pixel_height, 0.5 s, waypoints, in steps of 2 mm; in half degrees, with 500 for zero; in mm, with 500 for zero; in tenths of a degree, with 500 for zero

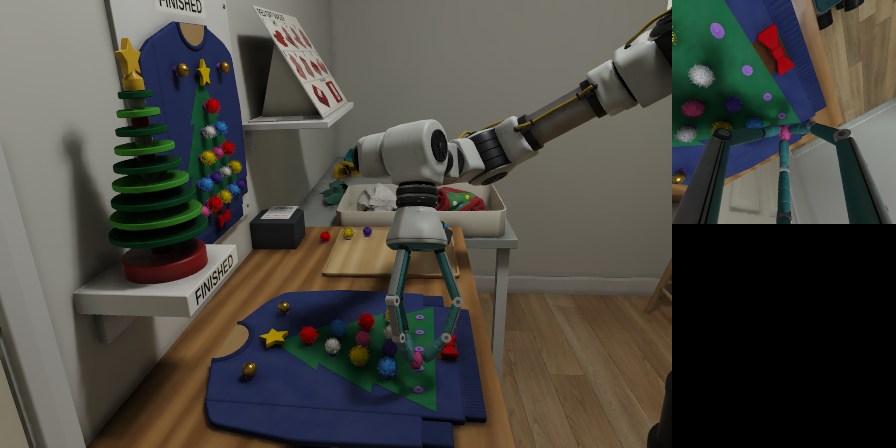R 88 393 577, -8 89 -44, 34 -39 -85, 15, tips 0 -13 199, 13 8 199, -13 8 199. Base. Camera 1281, -2 32 95, 100 6 0

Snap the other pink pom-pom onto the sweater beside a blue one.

R416358441500499500486t500506498i491495497m509495497 B500501500
